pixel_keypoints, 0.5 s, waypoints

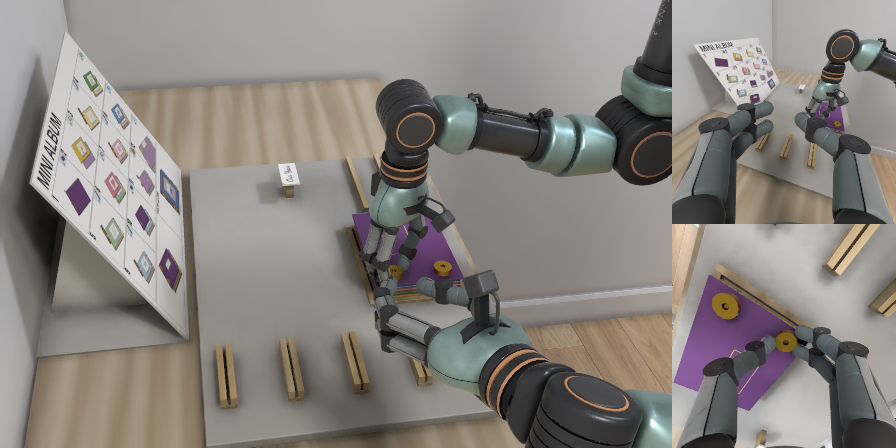R 81 59 1104, -3 81 59, -68 42 -60, 19, tips 0 -17 146, 12 20 147, -12 17 146. L 72 68 776, -46 -36 81, 89 -25 39, 23, tips 0 21 145, 12 -20 146, -12 -19 146. Base. Camera 1554, 3 -81 -59

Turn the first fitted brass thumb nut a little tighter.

R565458502563562495551569508t500524488i500479492m500483493 L647696500592594501551614499t500500500i500500500m500500500 B500500500
